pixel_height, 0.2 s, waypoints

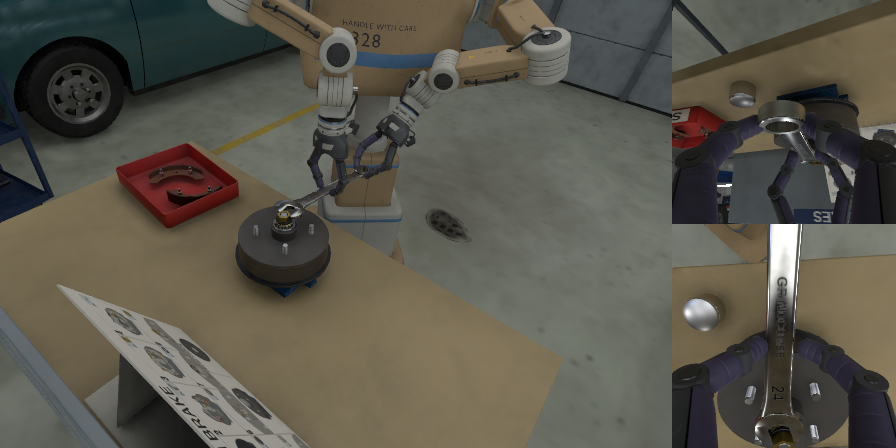R 28 582 803, 0 100 0, 72 0 -69, 24, tips 0 -22 145, 0 19 145. L 118 589 897, -54 77 -35, 54 0 -84, 28, tips 0 22 145, 0 -23 146. Base. Camera 744, 5 65 76, 100 -8 0

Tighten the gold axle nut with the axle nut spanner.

R324187160500502500515t500493501i500508501 L362169156500502500485t500468483i500547472 B500500500
